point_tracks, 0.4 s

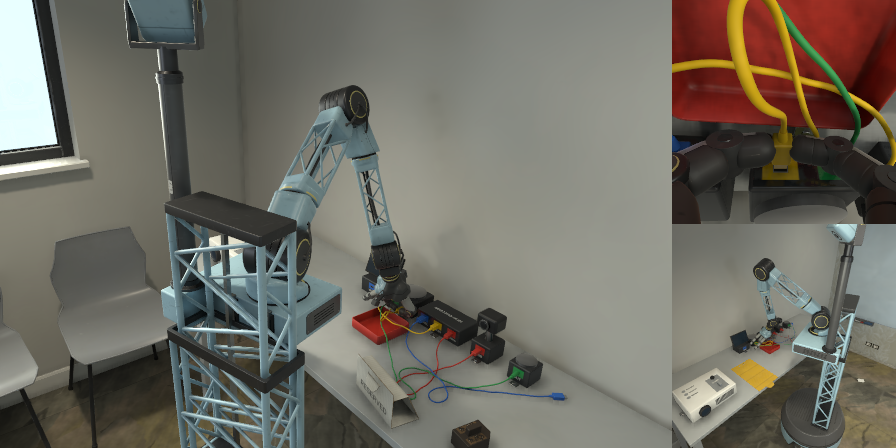R 216 300 1821, 22 74 64, -68 -36 64, 9, tips 0 -19 156, 30 127 155, 0 14 160, -30 126 155. Base. Camera 1794, 2 -93 -38
0: (392.5, 287.1, 1.744)
1: (400.9, 312.0, 1.812)
2: (394.5, 308.1, 1.831)
3: (0.000, -0.019, 0.156)
4: (0.030, 0.127, 0.155)
5: (0.000, 0.014, 0.160)
6: (-0.030, 0.126, 0.155)
base: (0.000, 0.000, 0.000)

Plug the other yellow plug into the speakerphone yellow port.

0: (394.2, 286.7, 1.750)
1: (401.6, 310.9, 1.821)
2: (397.2, 308.2, 1.834)
3: (0.000, -0.001, 0.146)
5: (0.000, -0.016, 0.139)
